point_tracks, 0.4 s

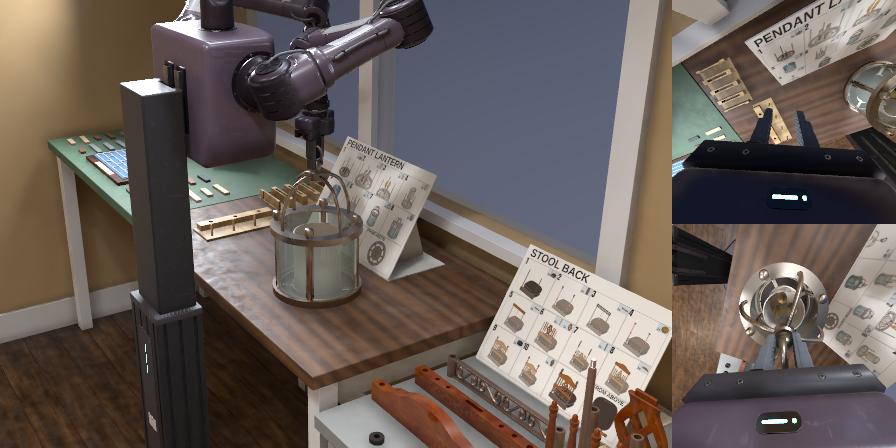R -51 -150 2071, -1 92 39, 49 -33 81, 23. L -52 -321 2417, 0 93 38, 6 38 -92, 32. Base. Camera 990, 0 -92 -38
0: (313.9, 112.9, 2.025)
1: (309.5, 163.6, 2.054)
2: (318.5, 158.6, 2.089)
10: (316.4, 66.9, 2.372)
11: (317.0, 111.6, 2.393)
12: (316.3, 106.9, 2.441)
base: (0.000, 0.000, 0.000)

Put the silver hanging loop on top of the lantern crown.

0: (314.7, 114.0, 2.025)
1: (310.7, 162.3, 2.071)
2: (318.9, 161.8, 2.074)
10: (316.5, 66.9, 2.372)
11: (317.1, 111.5, 2.393)
12: (316.4, 106.8, 2.441)
